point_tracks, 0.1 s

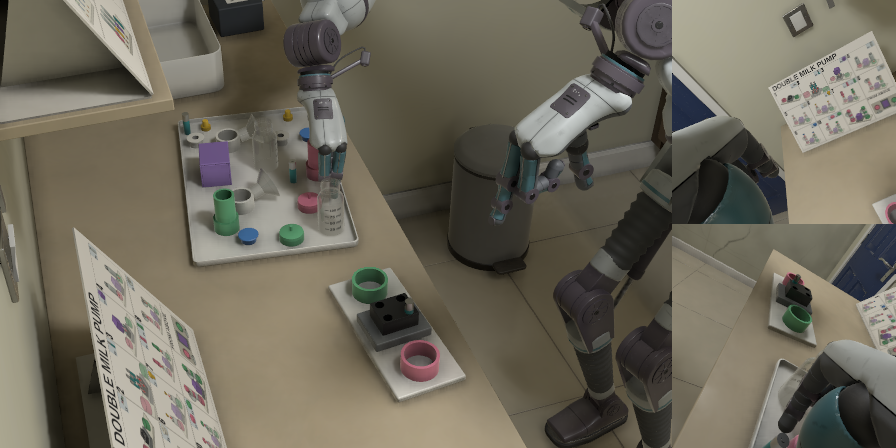R -7 -89 1935, 2 77 64, 9 64 -77, 13, tips 21 34 153, 23 81 154, 9 54 93. L 259 -35 1296, 1 77 63, 87 -32 38, 83, tips 22 14 152, 22 -126 154, 8 -54 93. Base. Camera 1213, -1 -77 -64
0: (329.5, 123.0, 1.858)
1: (330.3, 170.5, 1.947)
2: (331.8, 181.0, 1.922)
3: (0.021, 0.034, 0.153)
4: (0.023, 0.081, 0.154)
5: (0.009, 0.054, 0.093)
10: (551.4, 115.7, 1.220)
11: (571.3, 182.6, 1.316)
12: (507.0, 208.1, 1.277)
13: (0.022, 0.014, 0.152)
14: (0.022, -0.126, 0.154)
15: (0.008, -0.054, 0.093)
base: (0.000, 0.000, 0.000)

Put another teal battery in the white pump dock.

0: (329.7, 122.9, 1.858)
1: (330.5, 170.8, 1.946)
2: (331.9, 180.5, 1.923)
3: (0.021, 0.038, 0.153)
4: (0.023, 0.080, 0.154)
10: (551.6, 115.7, 1.221)
11: (571.5, 182.6, 1.316)
12: (507.1, 208.2, 1.277)
14: (0.022, -0.130, 0.153)
